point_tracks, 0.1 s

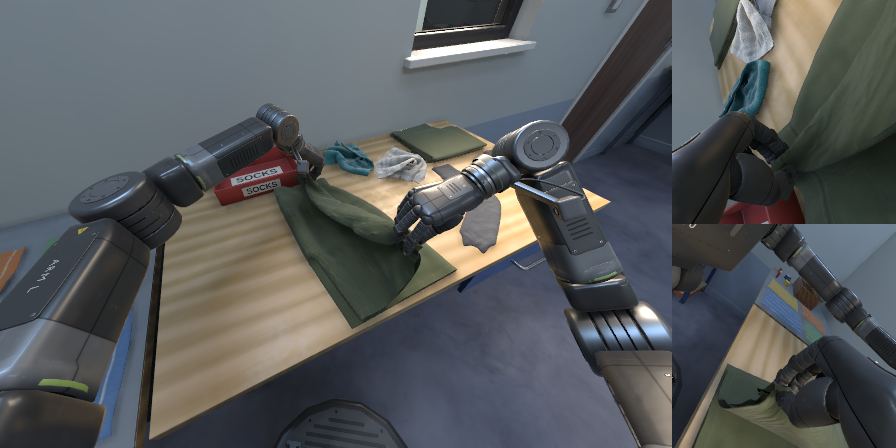R 136 39 405, -31 70 65, -89 2 -45, 0, tips 13 48 121, 22 57 126, 3 57 126, -12 50 122, -28 51 109. L -93 -139 688, -31 47 82, -83 29 -48, 0, tips 17 -45 122, 21 -61 126, 4 -58 125, -12 -53 121, -28 -55 110. Base. Head 7 37. Camera 1267, -2 -69 -73
0: (453.5, 192.5, 0.327)
1: (414.5, 244.4, 0.409)
2: (406.3, 245.2, 0.400)
3: (0.013, 0.048, 0.121)
4: (0.022, 0.057, 0.126)
5: (0.003, 0.057, 0.126)
6: (-0.012, 0.050, 0.122)
7: (-0.028, 0.051, 0.109)
10: (313.8, 148.8, 0.589)
11: (301.7, 178.5, 0.684)
12: (307.5, 177.2, 0.693)
13: (0.017, -0.045, 0.122)
14: (0.021, -0.061, 0.126)
15: (0.004, -0.058, 0.125)
16: (-0.012, -0.053, 0.121)
17: (-0.028, -0.055, 0.110)
base: (0.000, 0.000, 0.000)
head: (0.123, 0.650)

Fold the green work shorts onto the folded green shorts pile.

0: (460.2, 199.1, 0.349)
1: (419.8, 247.4, 0.429)
2: (412.4, 247.8, 0.420)
3: (0.020, 0.076, 0.104)
4: (0.020, 0.034, 0.116)
5: (0.004, 0.045, 0.119)
6: (-0.012, 0.049, 0.122)
10: (316.4, 150.5, 0.596)
11: (302.7, 179.4, 0.688)
12: (308.5, 178.4, 0.698)
13: (0.021, -0.074, 0.105)
14: (0.020, -0.038, 0.115)
15: (0.005, -0.047, 0.120)
head: (0.125, 0.650)
